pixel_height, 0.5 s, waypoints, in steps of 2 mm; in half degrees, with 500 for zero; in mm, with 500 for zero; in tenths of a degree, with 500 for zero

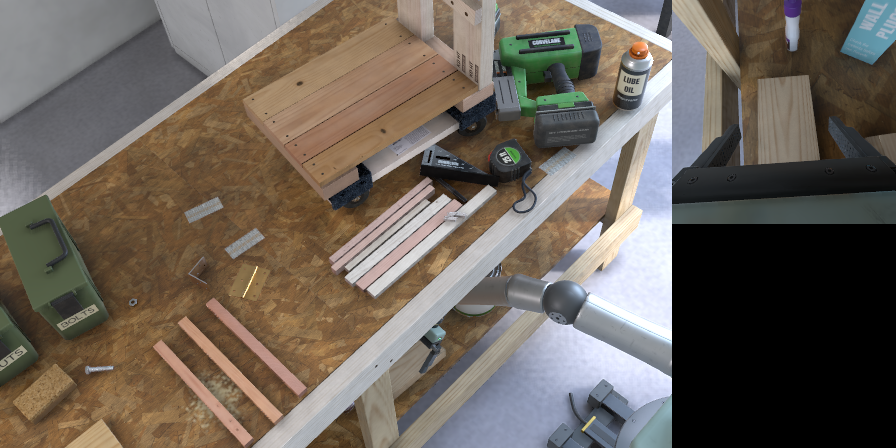R -43 1975 992, -48 79 -39, -64 0 77, 110. Base. Camera 2347, -10 80 59, 99 12 0

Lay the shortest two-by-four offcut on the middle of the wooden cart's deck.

R407363157500501500500 B500500500
